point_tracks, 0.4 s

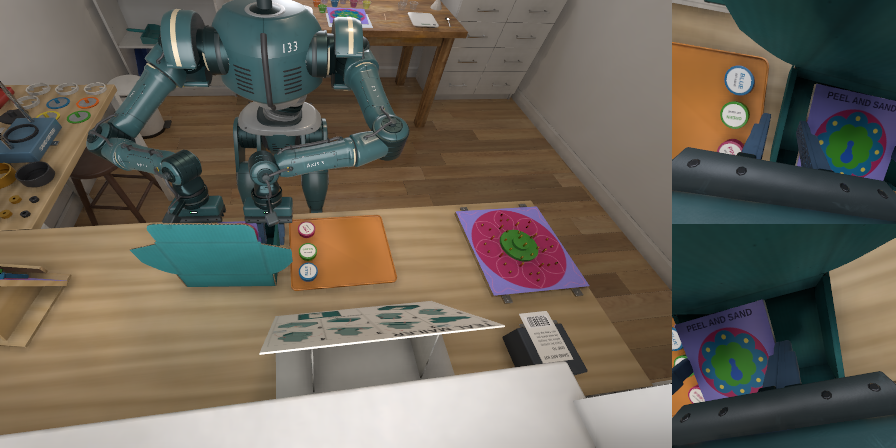R -325 39 773, 1 76 65, -100 3 -2, 0. L -164 41 782, -3 77 63, -100 1 -7, 35. Base. Camera 774, 6 -59 -80
0: (194.1, 200.3, 0.695)
1: (212.7, 237.9, 0.773)
2: (204.8, 238.1, 0.773)
10: (267.1, 200.8, 0.706)
11: (261.4, 238.7, 0.781)
12: (282.8, 238.4, 0.784)
base: (0.000, 0.000, 0.000)

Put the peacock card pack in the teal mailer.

0: (196.7, 206.0, 0.708)
1: (215.6, 242.2, 0.787)
2: (208.0, 242.6, 0.787)
10: (265.8, 205.6, 0.722)
11: (258.7, 242.1, 0.795)
12: (280.4, 242.4, 0.800)
